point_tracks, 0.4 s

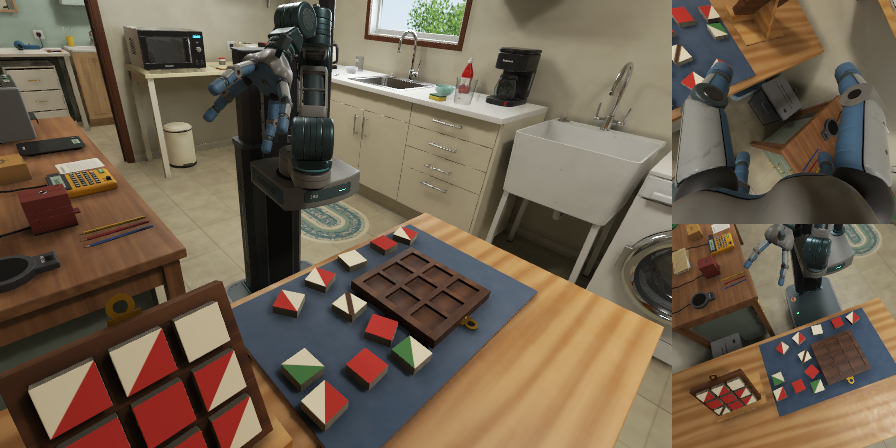R -182 -207 710, -36 90 -25, -88 -24 41, 160, tips 0 -93 158, 93 0 158, 0 93 158, -93 0 158. Base. Camera 494, 6 -86 -51
0: (268.1, 71.6, 0.740)
1: (280.5, 124.9, 0.673)
2: (210.2, 114.0, 0.747)
3: (0.000, -0.093, 0.158)
4: (0.093, 0.000, 0.158)
5: (0.000, 0.093, 0.158)
6: (-0.093, 0.000, 0.158)
base: (0.000, 0.000, 0.000)

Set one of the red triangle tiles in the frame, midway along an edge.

base: (0.012, 0.000, 0.000)
